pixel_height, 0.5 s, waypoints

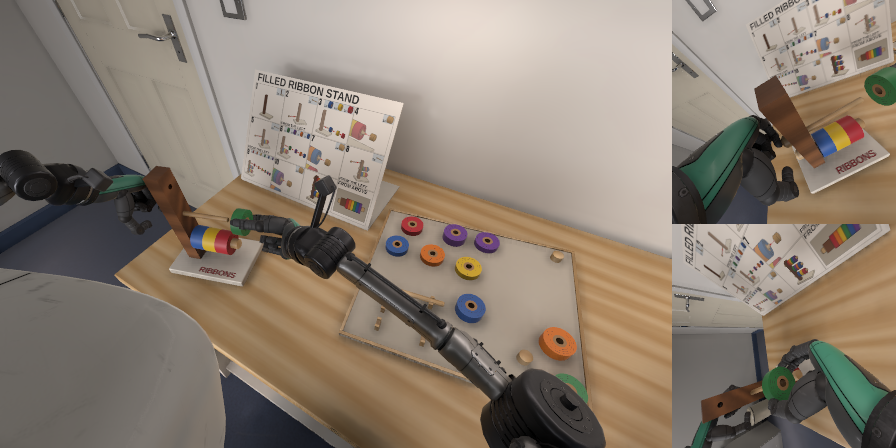R -194 452 440, -97 0 24, 17 70 69, 44, tips 15 16 124, 24 76 125, 6 75 125, -10 42 56, -22 42 51. L -386 463 467, 17 98 -4, -24 0 -97, 19, tips 17 -23 106, 17 -71 107, 7 -44 74, -10 -40 66, -21 -39 59. Base. Camera 601, -3 72 69, 100 4 0

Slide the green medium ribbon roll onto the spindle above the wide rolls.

R243221145500500500485t501518497i499491498m500491498r500500501l501499501 L156219137500500500499t500501500i500500501m500500500r500500499l500500500 B500500500
